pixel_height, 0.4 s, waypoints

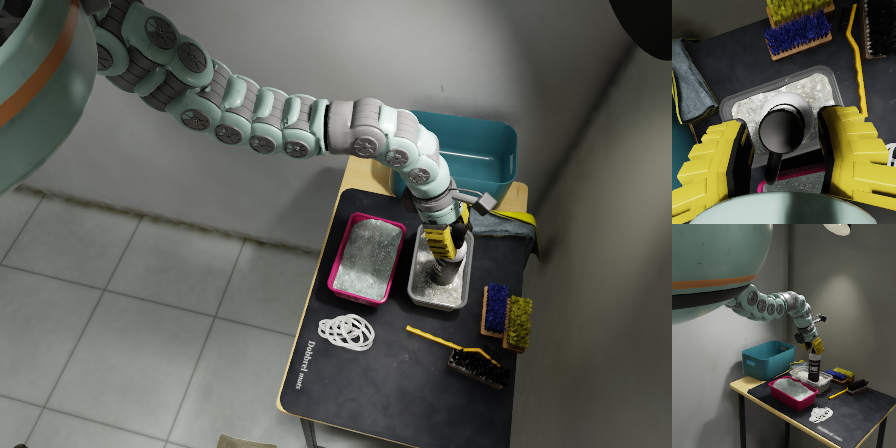R 196 786 459, 40 90 -17, -39 0 -92, 47. Camera 965, 0 85 52, 100 0 0

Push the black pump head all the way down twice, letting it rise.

R449217221500500500499
